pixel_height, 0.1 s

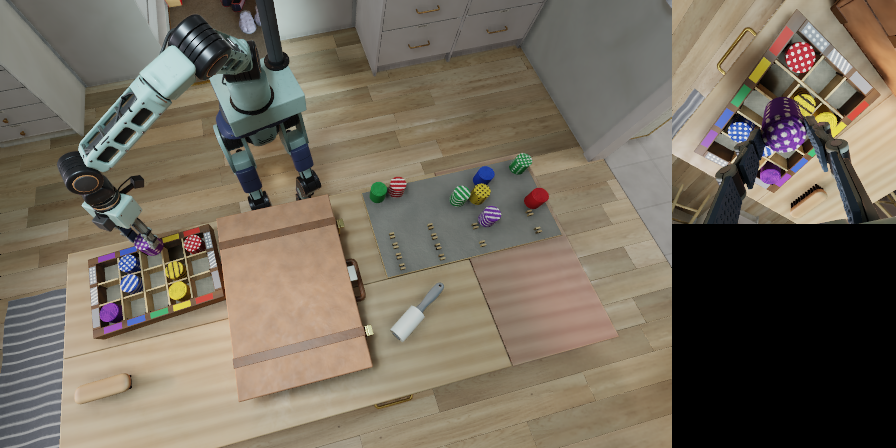R -535 894 319, -4 99 -15, 96 -1 -29, 54. Base. Camera 1116, -1 93 37, 100 1 0

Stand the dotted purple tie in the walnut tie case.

R124244207499506501494 B500500500
